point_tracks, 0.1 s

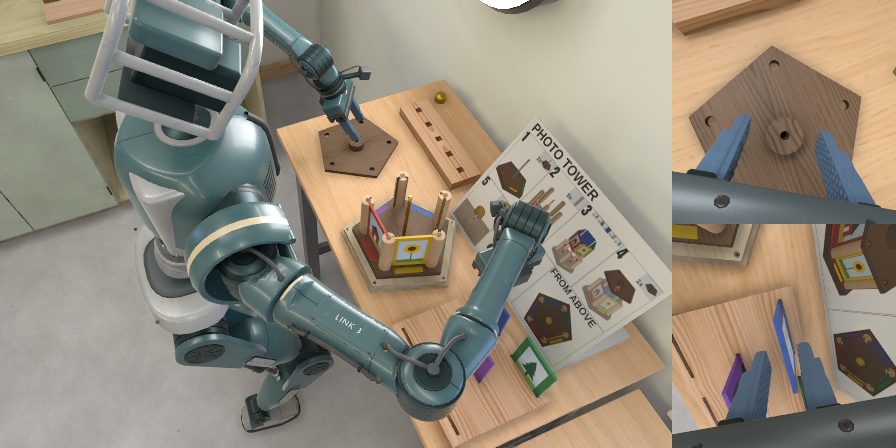R 303 112 1008, 4 54 84, 93 -34 17, 26. L 52 -246 1336, 46 56 69, -19 82 -54, 59. Base. Camera 1052, -1 -56 -83
0: (510.8, 251.0, 0.907)
1: (484.9, 286.6, 1.004)
2: (506.0, 277.9, 1.012)
10: (333.5, 89.8, 1.253)
11: (352.9, 136.5, 1.315)
12: (358.3, 113.7, 1.357)
base: (0.000, 0.000, 0.000)

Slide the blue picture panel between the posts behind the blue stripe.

0: (510.2, 251.7, 0.909)
1: (484.7, 287.1, 1.006)
2: (505.8, 278.4, 1.014)
10: (333.5, 89.9, 1.253)
11: (352.9, 136.5, 1.315)
12: (358.2, 113.7, 1.357)
